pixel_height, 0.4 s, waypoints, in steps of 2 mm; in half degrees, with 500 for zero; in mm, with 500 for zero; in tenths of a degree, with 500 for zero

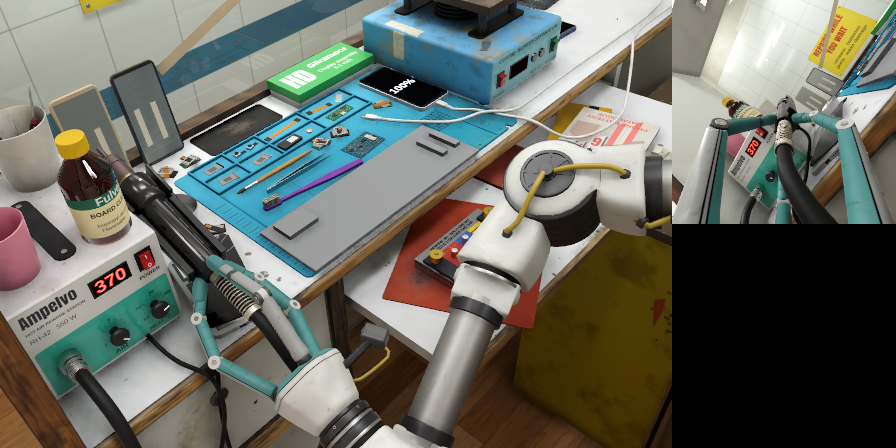R -170 486 492, -64 -35 69, -24 94 25, 24, tips 0 -18 199, 17 10 199, -16 8 198. Base. Camera 1339, -5 65 76, 100 8 0

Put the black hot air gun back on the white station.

R215273427500500500503t500499500i502501500m499500500 B500500500
